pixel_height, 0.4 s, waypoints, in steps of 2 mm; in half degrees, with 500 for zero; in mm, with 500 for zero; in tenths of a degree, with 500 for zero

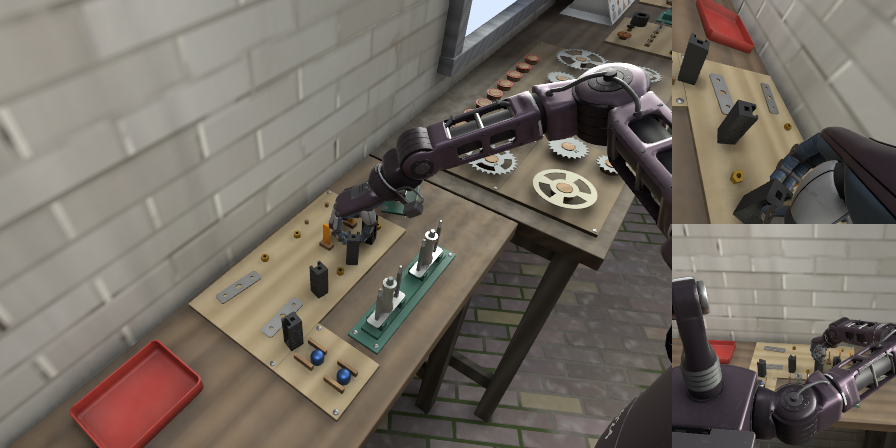R 34 602 578, 1 100 0, -100 1 6, 18, tips 13 22 104, 20 53 105, 5 53 105, -8 35 48, -18 34 43. Base. Camera 1536, 0 70 71, 100 -1 0

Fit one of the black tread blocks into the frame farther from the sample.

R357222490500507501485t501510497i499495498m500495498r500500500l500500500 B500500500
